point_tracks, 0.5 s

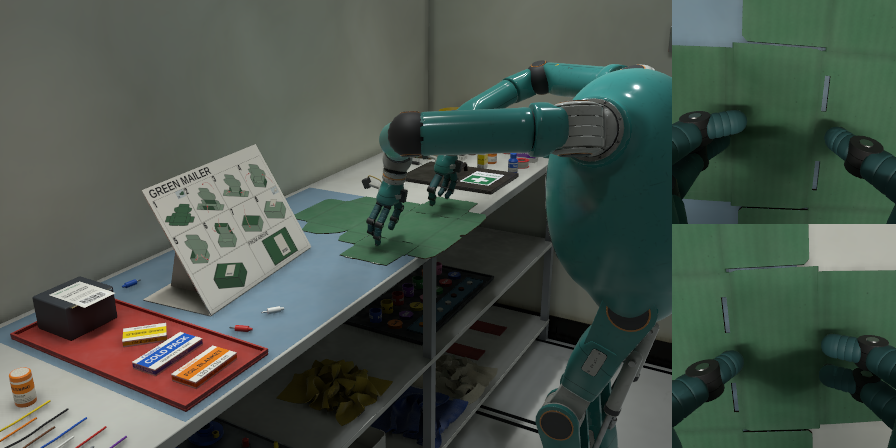R 297 -72 2124, -14 88 44, 56 -30 77, 53, tips 0 -38 138, 12 33 135, -12 32 134. L 124 21 1893, -13 88 45, 55 -32 77, 61, tips 0 38 137, 12 -33 135, -12 -49 147. Base. Camera 709, -4 -94 -34
0: (445.8, 160.2, 2.071)
1: (431.6, 201.8, 2.096)
2: (443.0, 194.9, 2.152)
3: (0.000, -0.038, 0.138)
4: (0.012, 0.033, 0.135)
5: (-0.012, 0.032, 0.134)
10: (390.7, 189.2, 1.838)
11: (390.7, 226.0, 1.924)
12: (375.1, 236.3, 1.861)
13: (0.000, 0.038, 0.137)
14: (0.012, -0.033, 0.135)
15: (-0.012, -0.049, 0.147)
base: (0.000, 0.000, 0.000)

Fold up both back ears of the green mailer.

0: (422.2, 138.7, 2.135)
1: (413.8, 180.0, 2.141)
2: (422.0, 178.4, 2.183)
3: (0.000, -0.025, 0.130)
4: (0.012, 0.023, 0.131)
5: (-0.012, 0.023, 0.131)
10: (349.7, 171.3, 1.845)
11: (361.3, 207.3, 1.926)
12: (347.8, 218.9, 1.878)
13: (0.000, 0.029, 0.130)
14: (0.012, -0.023, 0.131)
15: (-0.012, -0.048, 0.147)
